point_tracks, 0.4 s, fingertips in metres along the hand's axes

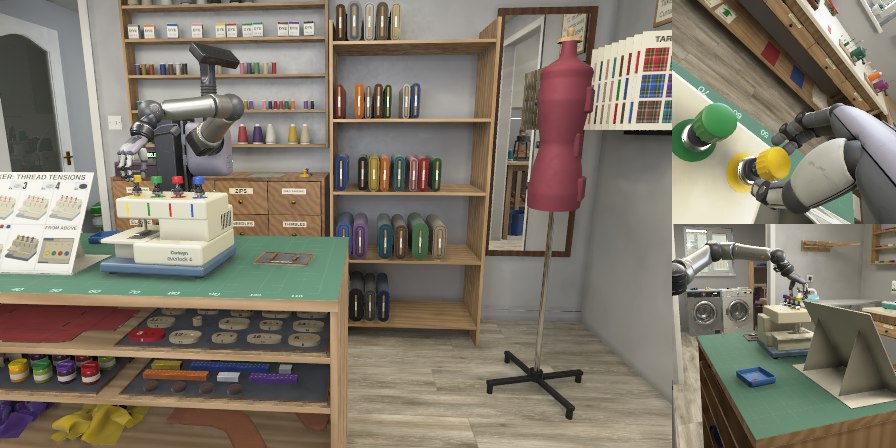R -555 -131 1232, 1 98 22, -33 21 -92, 35, tips 12 15 104, 20 63 105, 5 63 105, -8 34 56. Base. Camera 388, 0 -98 -21
0: (130.6, 131.6, 1.205)
1: (142.6, 174.6, 1.257)
2: (127.8, 176.8, 1.206)
3 thumb: (0.012, 0.015, 0.104)
4 index: (0.020, 0.063, 0.105)
5 middle: (0.005, 0.063, 0.105)
6 ring: (-0.008, 0.034, 0.056)
base: (0.000, 0.000, 0.000)

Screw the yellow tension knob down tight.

0: (130.2, 131.6, 1.206)
1: (132.3, 174.8, 1.253)
2: (136.7, 176.6, 1.209)
5 middle: (0.005, 0.064, 0.105)
